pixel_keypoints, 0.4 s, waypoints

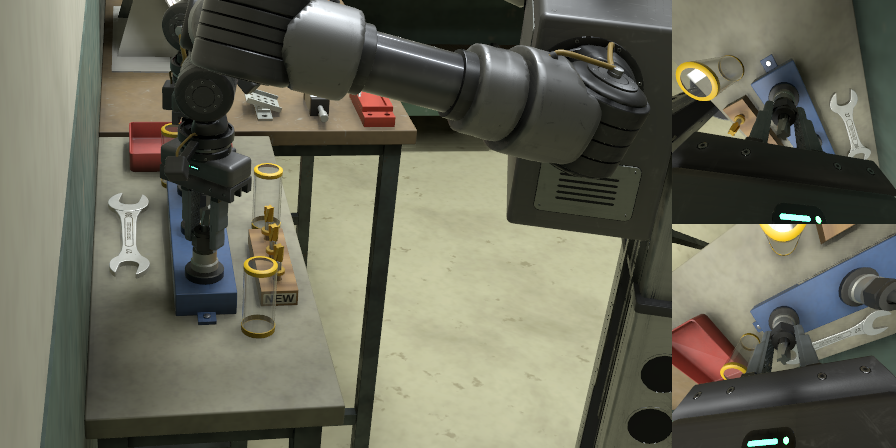R -212 -101 1595, -7 87 48, -5 48 -88, 29. L -171 14 1388, -7 87 48, -85 -30 42, 29. Base. Camera 786, 7 -87 -48

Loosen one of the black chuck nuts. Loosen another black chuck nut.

R360286500354394490364401511 L369390500361516490375512511 B500500500
